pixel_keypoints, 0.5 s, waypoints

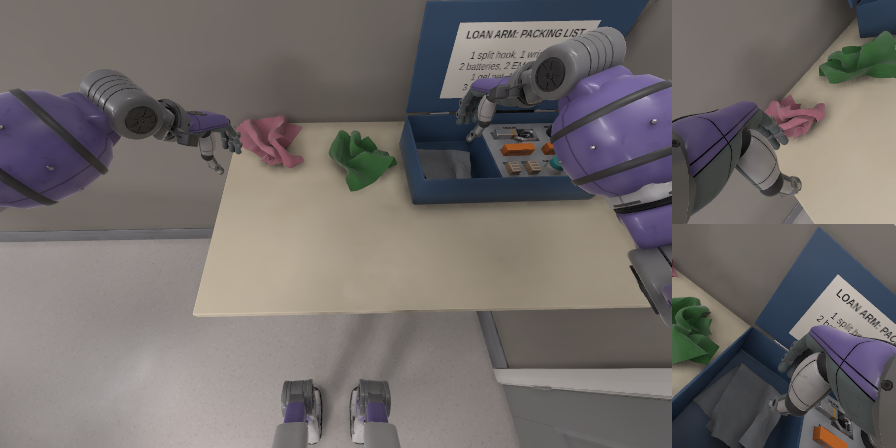R 287 -211 553, 0 45 89, -10 -89 45, 35, tips 15 22 124, 21 72 125, 4 72 125, -13 72 121. L -241 -146 562, 0 50 87, -34 82 -47, 50, tips 15 -14 124, 21 -79 126, 4 -80 126, -12 -80 122. Base. Head 0 60. Camera 1285, 0 -50 -87

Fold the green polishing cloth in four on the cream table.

R661274501634368501625341501t500500500i500500500m500500500r500500500 L382330499397416502410387496t500497500i500503500m500503500r500503500
